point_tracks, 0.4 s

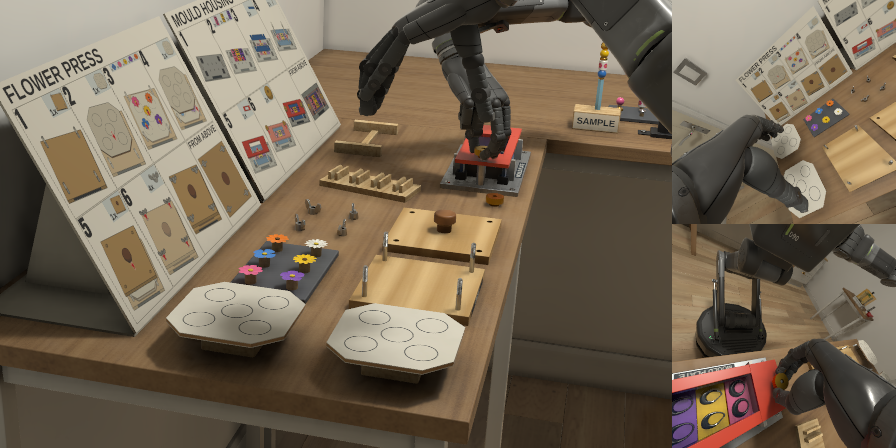R 223 -117 1601, -3 93 37, 51 33 -79, 17, tips 14 31 124, 24 64 125, 6 63 125, -10 43 56, -22 41 51. L 96 -122 1085, -3 93 37, 97 12 -23, 96, tips 15 12 123, 21 -106 124, 4 -106 125, -13 -107 122, -28 -104 102. Base. Camera 1340, 3 -93 -37
0: (487.9, 68.9, 1.556)
1: (473.9, 143.1, 1.615)
2: (489.1, 149.7, 1.586)
3: (0.014, 0.031, 0.124)
4: (0.024, 0.064, 0.125)
5: (0.006, 0.063, 0.125)
6: (-0.010, 0.043, 0.056)
7: (-0.022, 0.041, 0.051)
10: (435.1, -13.2, 1.041)
11: (484.0, 109.8, 1.072)
12: (373.1, 99.4, 1.098)
13: (0.015, 0.012, 0.123)
14: (0.021, -0.106, 0.124)
15: (0.004, -0.106, 0.125)
16: (-0.013, -0.107, 0.122)
17: (-0.028, -0.104, 0.102)
base: (0.000, 0.000, 0.000)

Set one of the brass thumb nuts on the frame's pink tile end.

0: (488.9, 69.0, 1.558)
1: (484.4, 144.4, 1.612)
2: (480.3, 148.4, 1.593)
3: (0.016, 0.052, 0.117)
4: (0.022, 0.052, 0.121)
5: (0.006, 0.053, 0.121)
6: (-0.011, 0.043, 0.056)
10: (436.0, -13.8, 1.042)
11: (484.7, 109.1, 1.072)
12: (373.8, 98.7, 1.099)
